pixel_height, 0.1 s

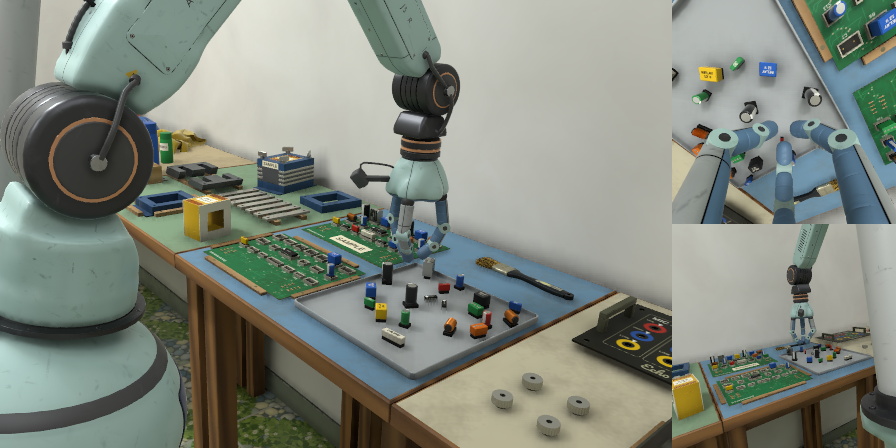R 131 334 890, -1 100 1, 44 0 90, 17, tips 0 -16 147, 14 8 146, -14 9 147. Base. Camera 411, 1 31 95, 100 -3 0

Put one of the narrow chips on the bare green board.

R430261068499488500499t500500500i500500500m500500500
